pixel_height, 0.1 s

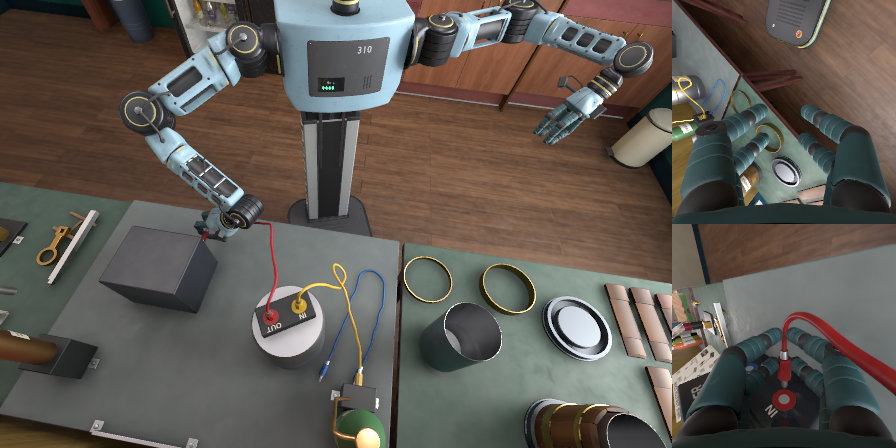R -348 786 467, -68 71 19, 70 70 -11, 3, tips 18 -9 132, 19 10 132, -19 13 131, -19 -12 131. L 612 558 659, -46 86 -20, 75 50 43, 34, tips 18 25 131, 19 -25 131, -19 -25 131, -19 25 131. Base. Camera 846, 4 85 53, 100 -4 0

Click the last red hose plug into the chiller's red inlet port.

R207228060500500501497t500530481i500460469m500462474r500538474 L545134289500500500501i500499500m500500500r500501500 B500500500
